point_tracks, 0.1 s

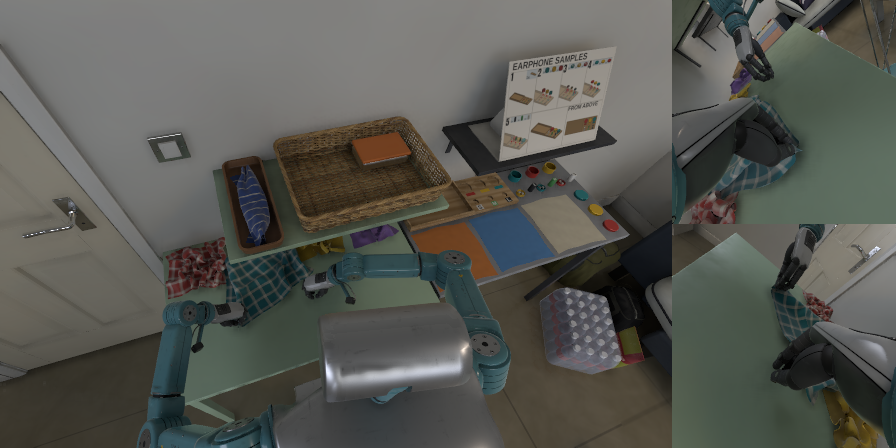R -71 239 1121, -9 57 81, -99 -10 -4, 2, tips 15 38 125, 21 55 126, 4 55 125. L -312 312 1054, -3 57 82, -85 41 -32, 0, tips 14 -43 123, 17 -56 125, 4 -52 124. Base. Camera 1095, 6 -58 -81
0: (315.4, 278.5, 1.023)
1: (317.2, 294.5, 1.121)
2: (310.7, 293.8, 1.120)
3: (0.015, 0.038, 0.125)
4: (0.021, 0.055, 0.126)
5: (0.004, 0.055, 0.125)
10: (227.5, 308.2, 0.955)
11: (233.3, 323.3, 1.051)
12: (239.3, 320.1, 1.057)
13: (0.014, -0.043, 0.123)
14: (0.017, -0.056, 0.125)
15: (0.004, -0.052, 0.124)
base: (0.000, 0.000, 0.000)

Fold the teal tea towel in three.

0: (315.8, 272.6, 1.029)
1: (319.0, 289.5, 1.126)
2: (309.6, 287.6, 1.127)
3: (0.015, 0.031, 0.125)
4: (0.021, 0.062, 0.125)
5: (0.004, 0.062, 0.125)
10: (227.4, 308.3, 0.955)
11: (233.3, 323.4, 1.051)
12: (239.3, 320.2, 1.057)
13: (0.019, -0.065, 0.112)
14: (0.020, -0.037, 0.117)
15: (0.005, -0.046, 0.120)
